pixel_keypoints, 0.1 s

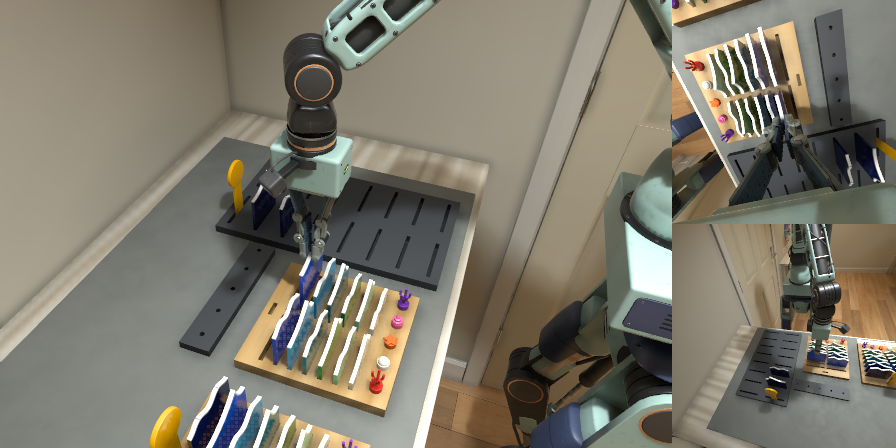R -37 32 803, -3 75 66, -95 -24 23, 5. Base. Camera 688, 4 -76 -65

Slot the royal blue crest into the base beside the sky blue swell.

R475443509481538509469534507
